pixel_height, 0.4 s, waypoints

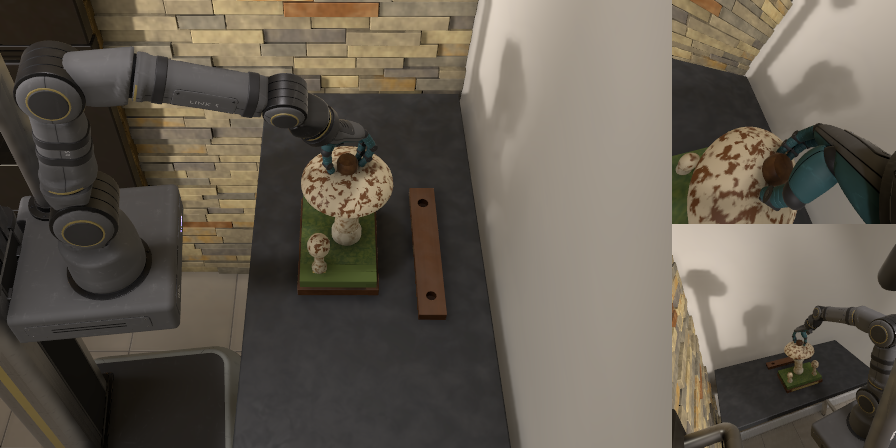R 16 890 828, 0 100 -2, 90 1 44, 41, tips 13 12 104, 20 66 105, 5 66 105. Base. Camera 1134, 0 79 62, 100 0 0

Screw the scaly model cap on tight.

R346161245502397501501t500500500i500500500m500500500 B500500500
